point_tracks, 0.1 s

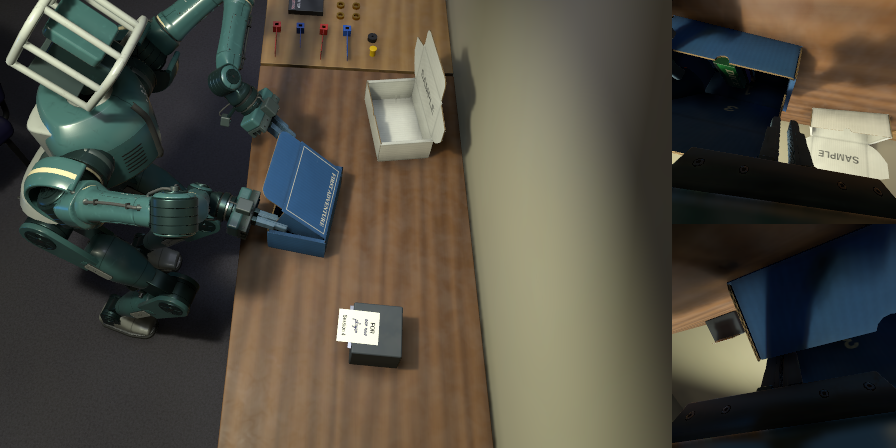R -125 3 1502, 95 30 2, 26 -86 45, 2. L -116 -211 1557, 66 55 51, 25 -80 55, 12. Base. Camera 1374, 6 -52 -85
0: (233.2, 208.9, 1.499)
1: (280.5, 228.3, 1.497)
2: (283.3, 220.3, 1.507)
10: (252.0, 104.8, 1.496)
11: (289.5, 132.0, 1.566)
12: (285.8, 141.4, 1.548)
base: (0.000, 0.000, 0.000)

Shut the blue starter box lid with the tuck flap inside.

0: (233.4, 208.9, 1.499)
1: (280.7, 228.1, 1.497)
2: (283.3, 220.7, 1.506)
10: (257.1, 83.6, 1.469)
11: (291.9, 115.2, 1.545)
12: (281.4, 129.3, 1.523)
